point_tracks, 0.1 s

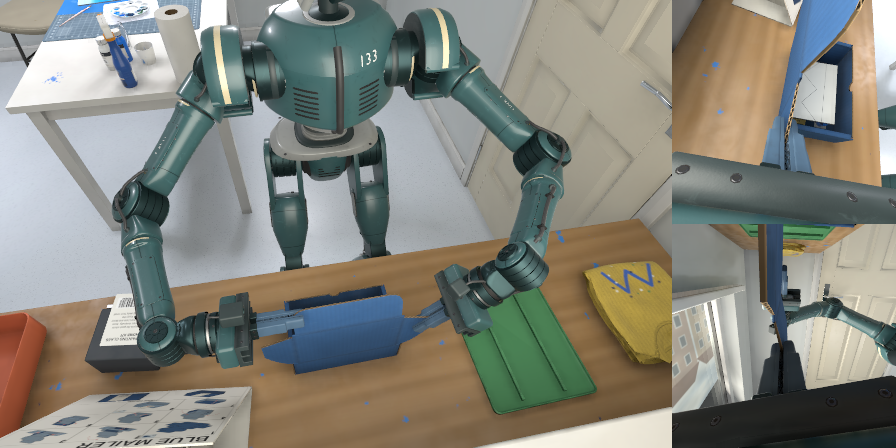R -64 153 643, 98 -14 11, -17 -58 80, 2. L 153 182 729, -65 56 51, -18 -77 61, 2. Base. Camera 1576, 0 -62 -79
0: (219.8, 330.7, 0.630)
1: (295.9, 323.2, 0.634)
2: (294.6, 312.6, 0.652)
10: (473.2, 291.8, 0.668)
11: (416.8, 317.0, 0.736)
12: (420.6, 328.3, 0.722)
base: (0.000, 0.000, 0.000)

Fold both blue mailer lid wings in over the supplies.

0: (220.8, 324.3, 0.644)
1: (294.8, 314.5, 0.648)
2: (294.3, 309.6, 0.668)
10: (473.2, 291.9, 0.668)
11: (416.9, 317.4, 0.735)
12: (420.3, 327.6, 0.723)
